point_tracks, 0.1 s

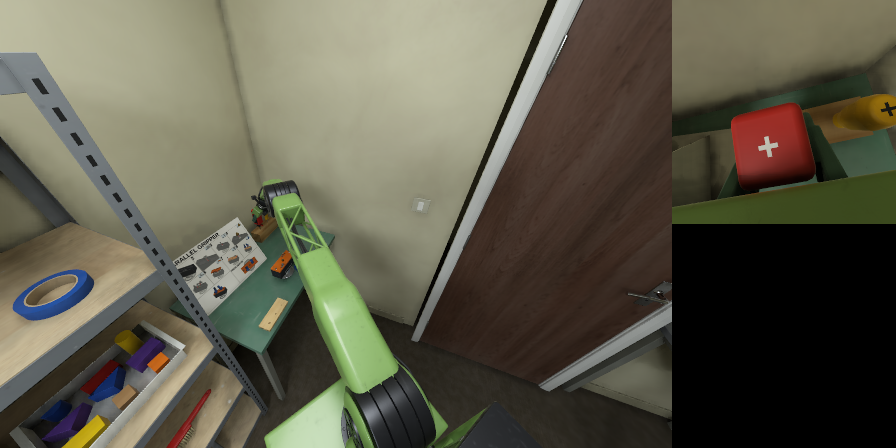R -509 -32 1434, -50 54 67, 37 -57 74, 41. Base. Camera 1002, 0 -79 -61
0: (260.6, 206.8, 1.353)
1: (252.3, 220.6, 1.411)
2: (258.4, 215.3, 1.456)
base: (0.000, 0.000, 0.000)

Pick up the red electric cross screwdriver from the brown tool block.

0: (260.4, 206.0, 1.349)
1: (252.6, 219.5, 1.411)
2: (257.8, 215.0, 1.449)
